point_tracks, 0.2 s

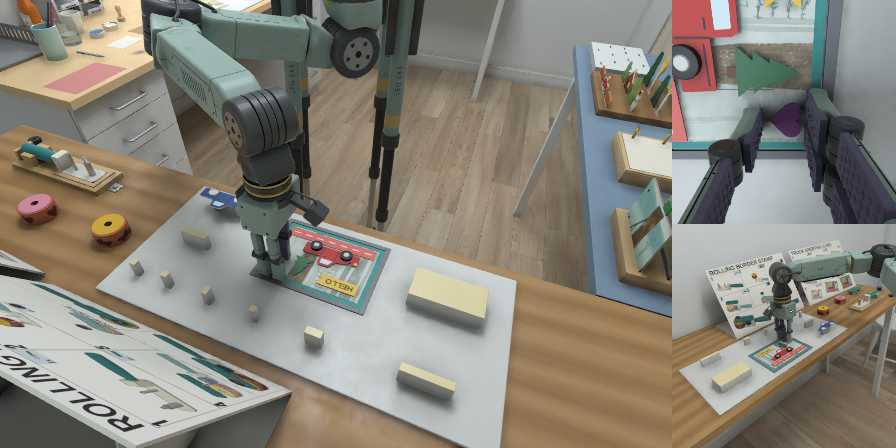R -94 56 624, -2 72 69, -39 63 -67, 29. Base. Camera 496, 2 -72 -69
0: (269.8, 201.3, 0.541)
1: (284.2, 247.3, 0.640)
2: (269.3, 268.5, 0.608)
base: (0.000, 0.000, 0.000)

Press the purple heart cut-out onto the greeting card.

0: (269.7, 200.7, 0.540)
1: (285.5, 245.1, 0.643)
2: (267.8, 270.1, 0.604)
